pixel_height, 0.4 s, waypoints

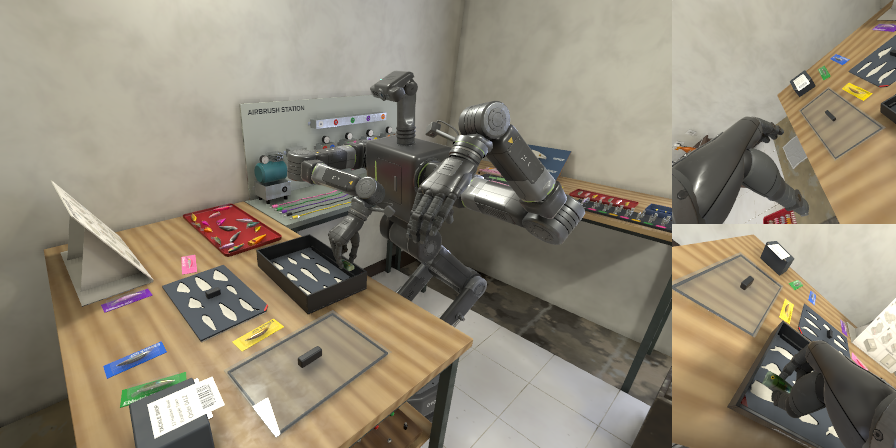R 29 536 926, 3 100 1, -81 3 -58, 9, tips 15 30 124, 15 63 126, 7 45 63, -10 42 56, -22 42 51. L 192 296 656, 0 100 0, 78 0 63, 96, tips 15 12 123, 21 -106 124, 4 -106 125, -13 -107 122, -28 -104 102. Base. Camera 625, 0 41 91, 100 0 0

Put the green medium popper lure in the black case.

R343269060501500500491t501509498i501491498m500500500r500500500l500500500 L431225330500500500500 B500500500
